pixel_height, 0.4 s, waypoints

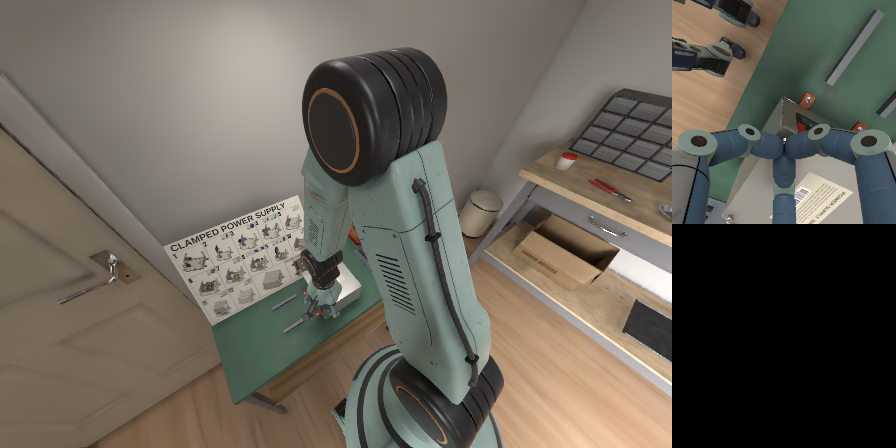R -31 671 289, 0 100 -1, -56 1 83, 3, tips 0 -10 132, 9 5 132, -8 5 132. Base. Camera 769, 0 73 68, 100 0 0

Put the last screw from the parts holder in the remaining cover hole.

R325304095500500500497t500503498i497498498m504498497
